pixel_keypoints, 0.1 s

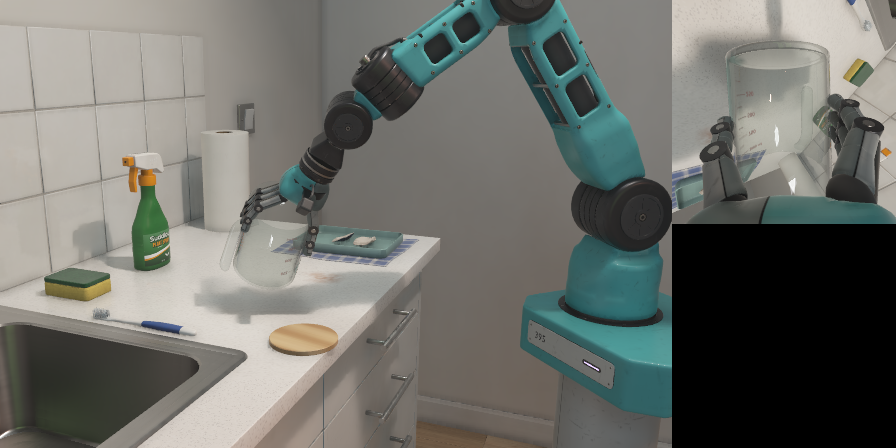R -98 14 1087, -52 75 42, -85 -43 -29, 101, tips 0 -62 122, 19 50 123, 0 53 123, -19 55 123. Camera 395, 0 -97 -24

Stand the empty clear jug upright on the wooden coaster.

R483435466472531482416499470t500524506i500488501m500488502r500482503
